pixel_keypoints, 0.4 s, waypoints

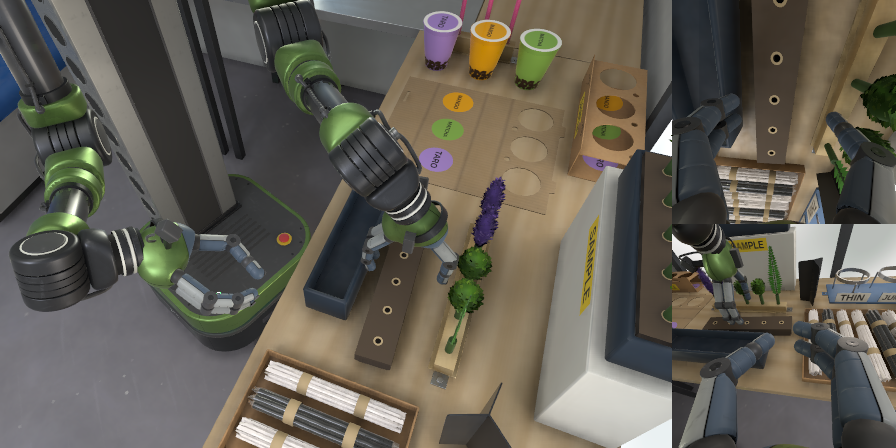R -117 80 655, 92 36 17, -21 79 -58, 21, tips 0 -19 145, 12 18 147, -12 18 147. L 112 68 769, 3 59 80, 95 24 -21, 95, tips 0 57 146, 12 -56 147, -12 -56 147. Base. Camera 1524, -3 -60 -80

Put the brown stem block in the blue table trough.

R326540500418566502408609498t500500500i500500500m500500500 L575521547604598541533568541t500500500i500499500m500499500 B500500500
